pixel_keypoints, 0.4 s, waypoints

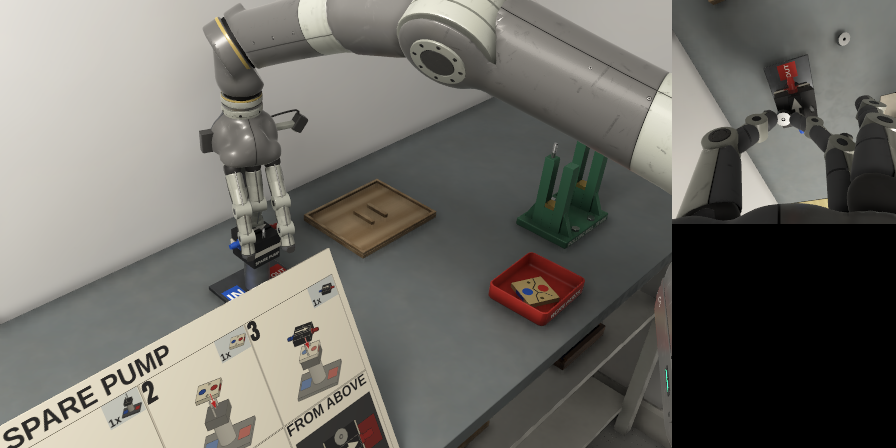R -141 -21 1169, -3 82 57, 41 53 -74, 15, tips 0 -21 176, 30 101 174, 0 18 178, -30 95 176. Base. Camera 803, 3 -82 -57

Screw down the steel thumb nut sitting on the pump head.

R407379499409474495412485504t500507498i500500500m500491497r500500500 B500500500
